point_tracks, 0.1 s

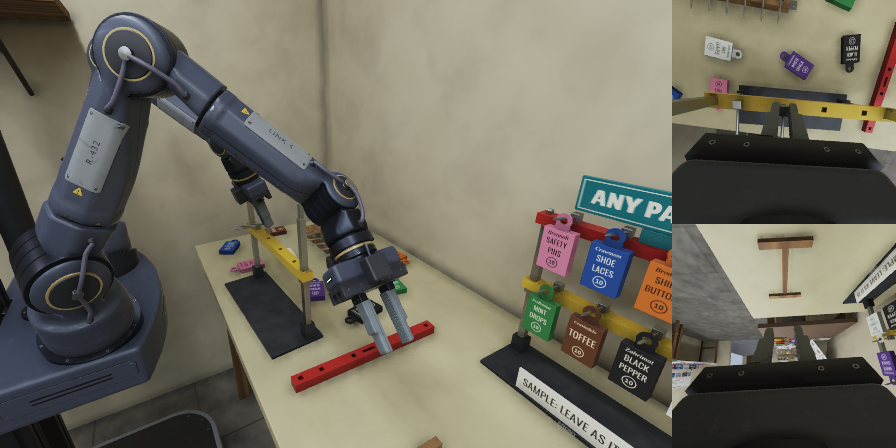R 80 158 482, 40 88 -27, 84 -23 49, 29. L -177 -7 889, 28 81 51, 54 31 -78, 13. Base. Camera 559, -2 -92 -38
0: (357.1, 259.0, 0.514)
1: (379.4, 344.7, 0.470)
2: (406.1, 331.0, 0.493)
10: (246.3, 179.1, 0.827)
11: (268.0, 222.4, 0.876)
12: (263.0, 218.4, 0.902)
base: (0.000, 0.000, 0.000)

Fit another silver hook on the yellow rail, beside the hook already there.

0: (357.0, 259.1, 0.514)
1: (379.4, 344.8, 0.470)
2: (406.2, 331.1, 0.493)
10: (246.5, 179.8, 0.828)
11: (267.2, 222.2, 0.882)
12: (264.1, 219.8, 0.897)
